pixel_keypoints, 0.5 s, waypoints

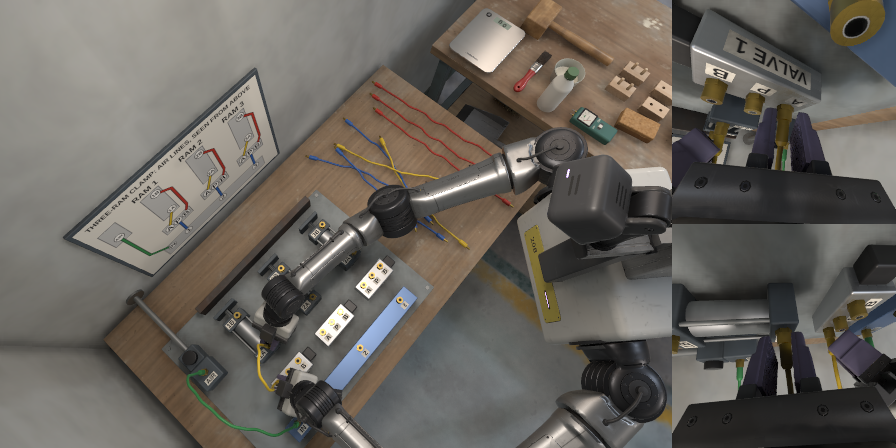R -164 290 1038, -26 74 62, 89 43 -13, 19. L -130 398 1023, -55 8 83, -30 91 -29, 19. Base. Camera 1170, 0 -31 -95

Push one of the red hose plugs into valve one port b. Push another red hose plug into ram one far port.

R449592454434634458448646457 L491772433 B499499500
